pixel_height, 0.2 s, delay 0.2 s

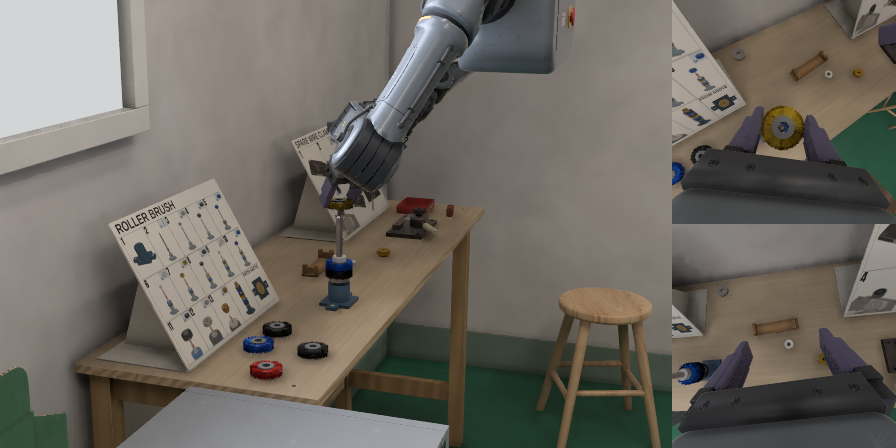R 65 474 2329, -58 80 15, 25 0 97, 94. L 6 475 2053, -29 80 52, 87 0 49, 56. Base. Camera 709, 0 25 97, 100 0 0

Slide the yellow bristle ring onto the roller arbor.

R362170236500500500499 L338210207500500500490 B500500500
